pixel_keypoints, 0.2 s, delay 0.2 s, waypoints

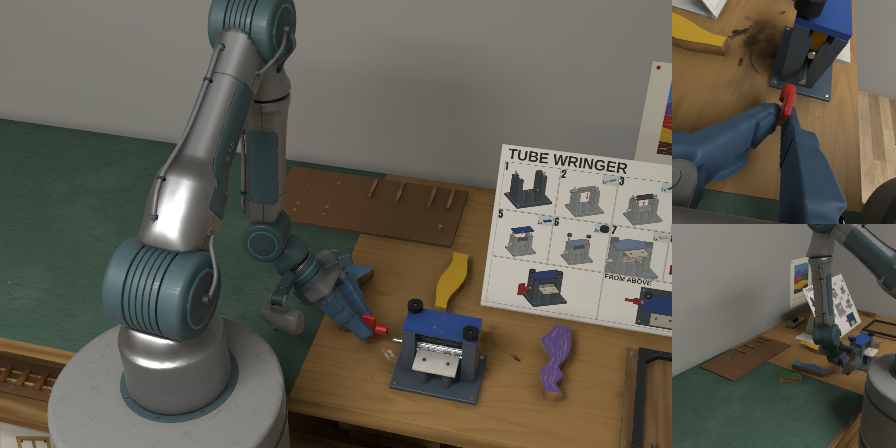R 50 186 1693, 67 69 29, -31 61 -73, 6. Base. Camera 1238, -3 -79 -62

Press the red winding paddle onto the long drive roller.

R476599498526657497523669499 B501500500
